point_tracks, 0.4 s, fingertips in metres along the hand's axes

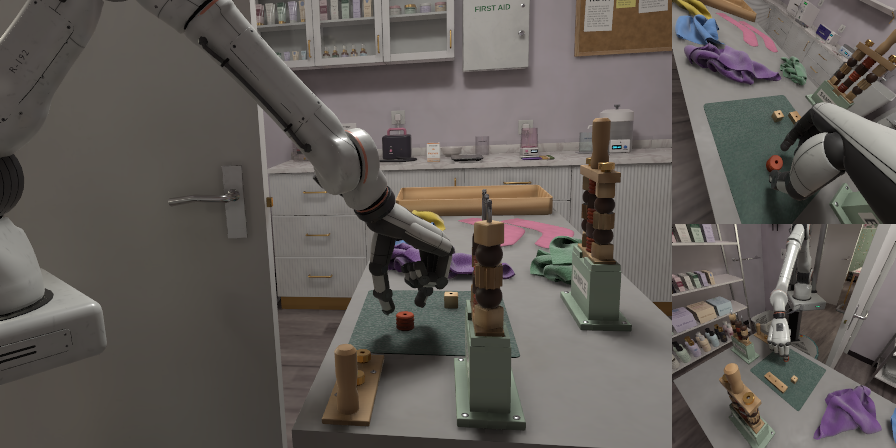R 119 130 980, -2 95 31, 90 -12 43, 24, tips 21 35 176, 21 99 178, 9 61 105, -14 57 93, -31 55 84. Base. Camera 1187, -5 -98 -20
0: (407.9, 233.0, 0.942)
1: (392.8, 301.1, 0.971)
2: (414.6, 296.5, 0.990)
3 thumb: (0.021, 0.035, 0.176)
4 index: (0.021, 0.099, 0.178)
5 middle: (0.009, 0.061, 0.105)
6 ring: (-0.014, 0.057, 0.093)
7 little: (-0.031, 0.055, 0.084)
base: (0.000, 0.000, 0.000)

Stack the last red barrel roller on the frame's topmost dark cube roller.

0: (408.7, 248.4, 0.947)
1: (393.7, 315.7, 0.976)
2: (415.2, 310.9, 0.994)
4 index: (0.021, 0.098, 0.178)
7 little: (-0.030, 0.055, 0.084)
